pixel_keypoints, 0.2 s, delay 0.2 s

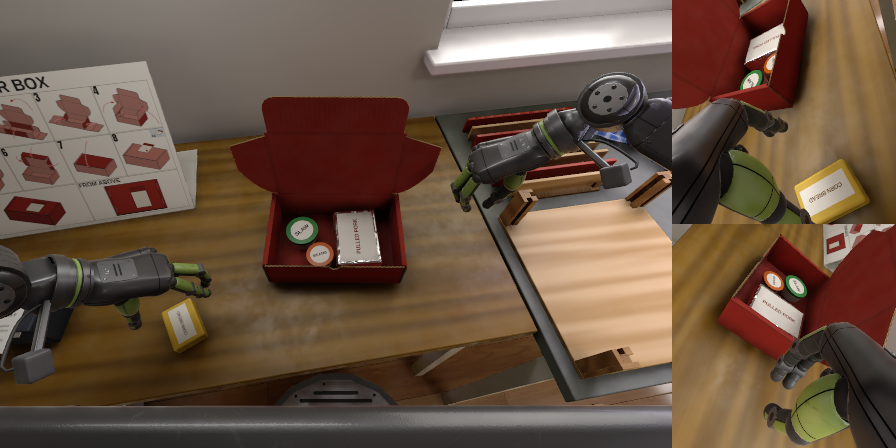R 250 -38 576, 0 55 84, -100 -3 2, 21, tips 15 28 124, 24 64 125, 7 65 125, -10 40 66, -21 39 60. L -262 127 517, 1 53 85, -85 45 -28, 96, tips 15 10 124, 24 -99 126, 6 -104 125, -10 -40 66, -22 -39 60. Base. Head 0 57. Camera 1408, 0 -54 -84

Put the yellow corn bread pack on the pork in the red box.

R669393500649467500629466500t500500500i500499500m500500501r500500500l500500500 L285585502293658502362600501t500499500i500496498m500500500r500500500l500500499 B500500500
